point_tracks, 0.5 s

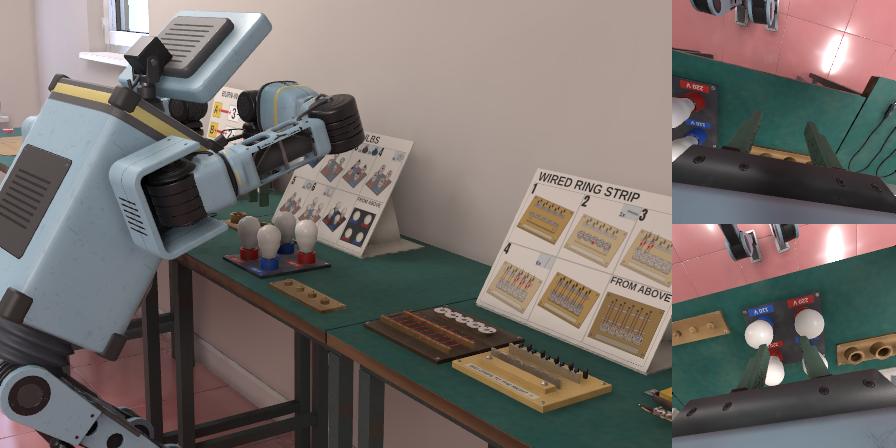R -173 -56 2105, -1 97 24, -54 -21 81, 42. L -351 -77 2282, 0 97 24, -54 -20 82, 60. Base. Camera 603, 1 -97 -24
0: (257.1, 144.7, 2.077)
1: (264.2, 200.6, 2.080)
2: (250.9, 195.3, 2.131)
10: (188.4, 142.1, 2.254)
11: (183.3, 188.4, 2.315)
12: (197.1, 194.1, 2.250)
base: (0.000, 0.000, 0.000)

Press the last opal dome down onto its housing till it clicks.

0: (282.4, 135.4, 1.977)
1: (294.4, 195.8, 1.964)
2: (270.9, 187.3, 2.046)
10: (188.5, 142.2, 2.254)
11: (183.3, 188.5, 2.315)
12: (197.1, 194.3, 2.250)
